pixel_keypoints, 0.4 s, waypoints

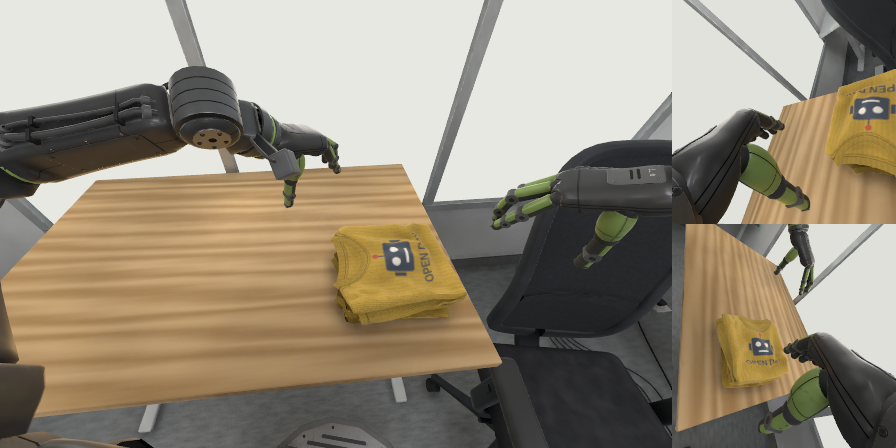R 290 22 367, -8 60 80, -83 -49 28, 96, tips 15 -11 123, 21 103 125, 4 104 125, -13 104 122, -28 102 104. L -42 -75 470, 5 52 85, -71 62 -33, 96, tips 15 11 123, 21 -102 125, 4 -104 125, -13 -103 122, -27 -101 104. Base. Head 8 45. Camera 532, 0 -71 -71

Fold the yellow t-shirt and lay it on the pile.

R798422447754557457667487469t500498500i500502499m500501500r500502499l500502499 L446352463438467467484408477t500502500i500496499m500499500r500497500l500497498 B500500500
